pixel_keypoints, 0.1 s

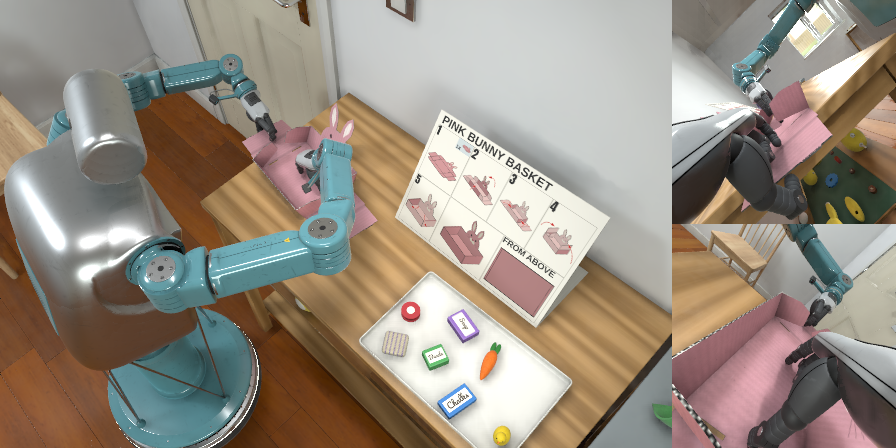R -61 -107 1599, 8 55 83, -58 -65 49, 68, tips 16 -11 122, 15 101 125, 6 44 75. L -186 -235 1726, 35 80 49, -47 -31 83, 29, tips 16 -17 107, 16 -78 108, 6 -44 74. Base. Camera 1268, -8 -56 -83

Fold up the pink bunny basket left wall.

R471397505484455506468429502t501503500i500489503m500500499 L416314494431370492436374496t499500500i499500499m500500499 B500500500
